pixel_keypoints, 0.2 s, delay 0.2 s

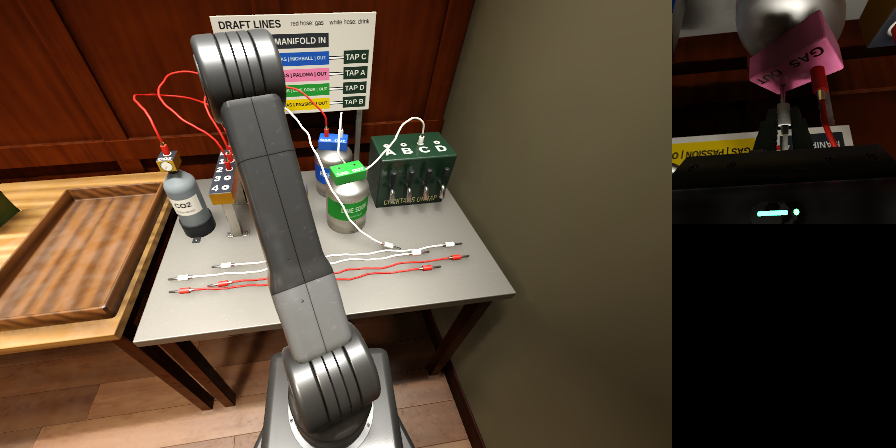R -229 -320 931, -10 0 100, -99 10 -10, 15. Base. Head -2 45. Camera 697, 0 -71 -71

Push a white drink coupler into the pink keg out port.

R422332504432353503426353505 B500500500
